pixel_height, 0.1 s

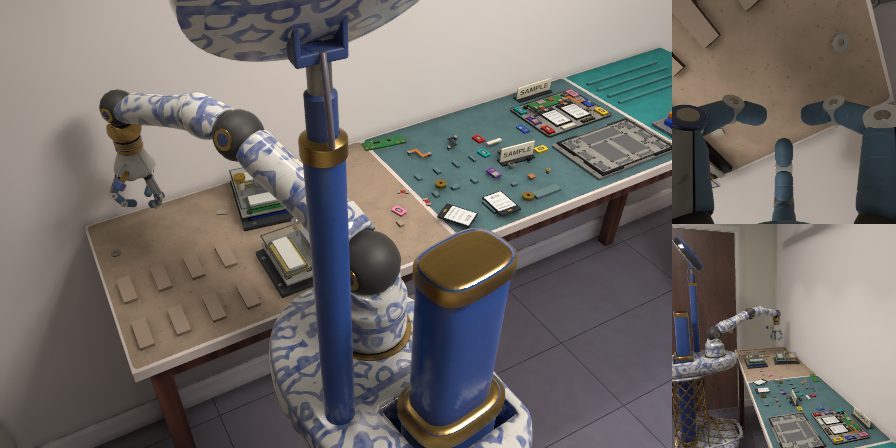R -481 931 1207, 0 100 0, -81 0 59, 35, tips 0 -26 133, 22 12 133, -22 12 133. Base. Camera 1046, -2 64 77, 100 4 0

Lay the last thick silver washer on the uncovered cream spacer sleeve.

R144201115500500500499t500500500i499500500m500500500 B504536500
